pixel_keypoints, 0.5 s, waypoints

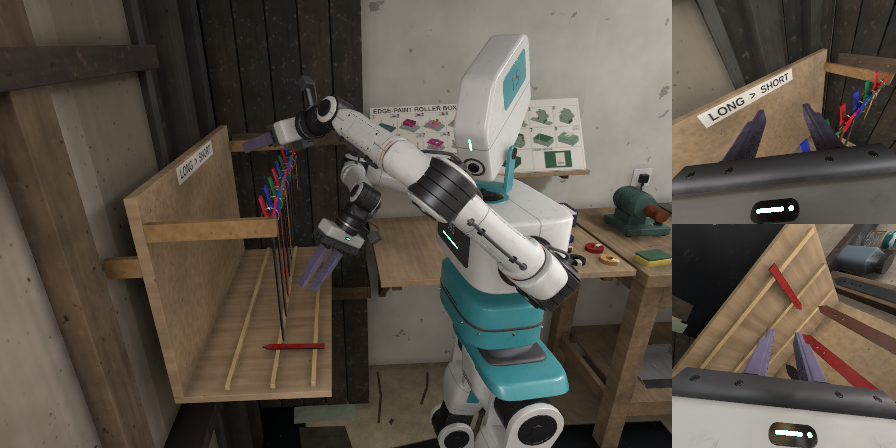R -66 150 1084, -54 83 14, -64 -29 -71, 34. L -184 -195 1042, -71 10 69, 63 -33 70, 64. Base. Camera 1658, -5 -92 -39

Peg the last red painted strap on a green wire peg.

R493591438473639468469657454 L455362498435375498410386497 B500500500
